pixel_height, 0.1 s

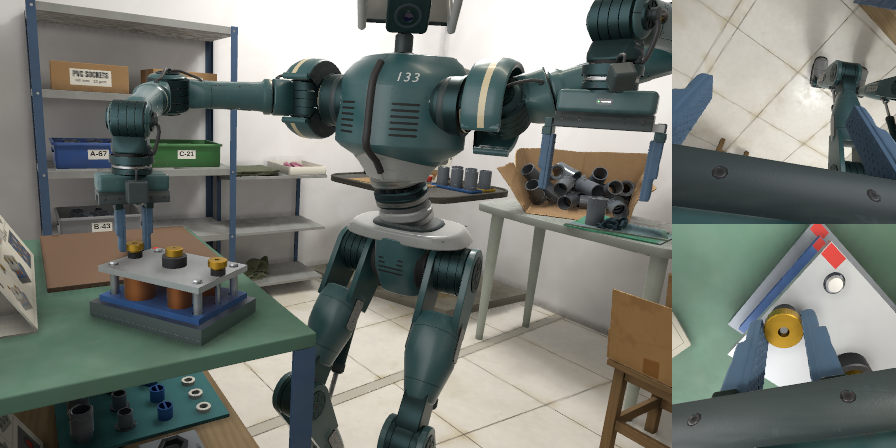R -334 246 844, -1 100 1, 85 0 53, 29. L 344 82 664, 0 100 0, -83 0 55, 110. Base. Camera 361, 1 22 97, 100 -5 0

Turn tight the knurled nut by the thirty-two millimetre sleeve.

R134242115500555501471 L592184279 B500500500
